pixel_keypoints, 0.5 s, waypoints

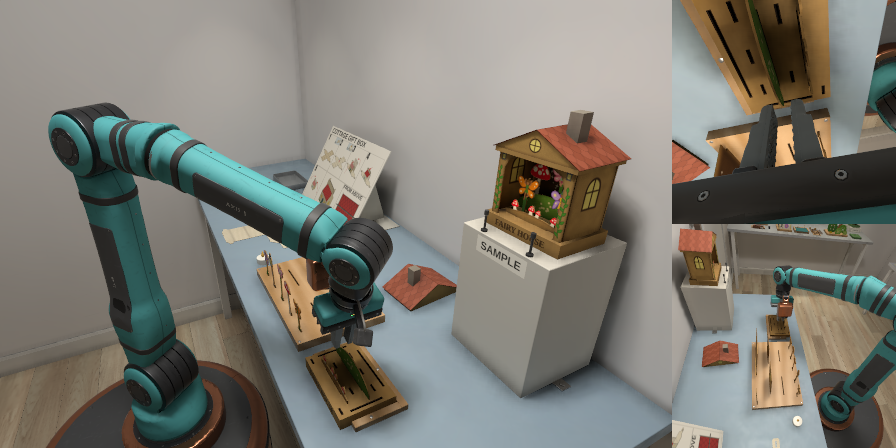R 11 209 742, -9 74 66, -91 21 -36, 15. Camera 587, -3 -90 -44

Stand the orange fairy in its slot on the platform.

R463544630469600616453607618
